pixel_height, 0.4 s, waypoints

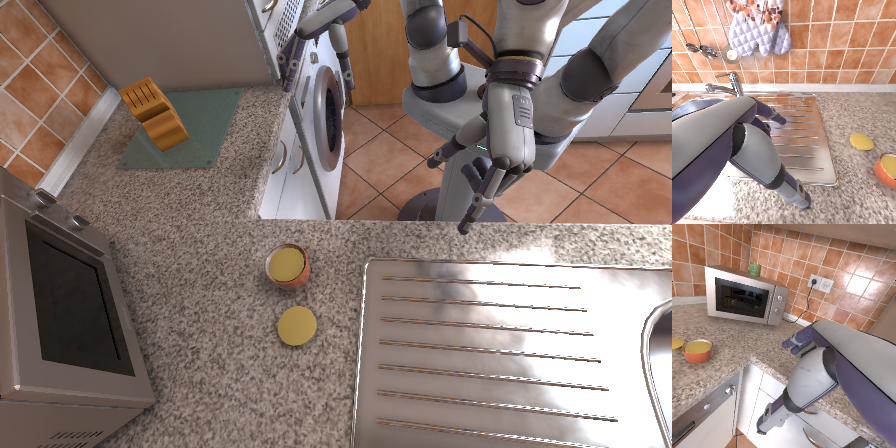R -98 399 577, -18 90 -40, -96 -25 -13, 106, tips 16 -12 136, 28 115 137, 5 116 138, -18 116 134. L 108 404 289, -51 84 -15, -25 2 97, 71, tips 17 12 136, 28 -114 137, 5 -37 99, -11 -31 88. Camera 601, -13 84 52, 99 15 0

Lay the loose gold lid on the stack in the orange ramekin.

R317083201500500500500 L372268137505512503501t500500500i500500500m500500500r500500501
